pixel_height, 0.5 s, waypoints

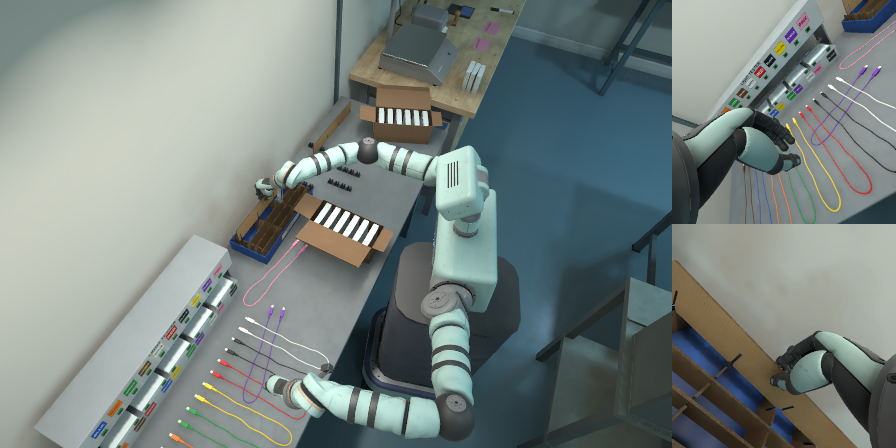R -222 1218 977, -8 100 3, -90 -8 42, 0, tips 12 33 104, 20 44 105, 5 44 105. L -101 1126 280, 0 100 0, 93 0 -37, 13, tips 13 -27 105, 20 -53 105, 6 -53 106. Base. Camera 1348, 3 81 58, 100 -3 0

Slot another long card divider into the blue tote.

R263199118500496502500t500509497i499496498m499495497 L280391223500500500501t500500500m500500500 B500500500
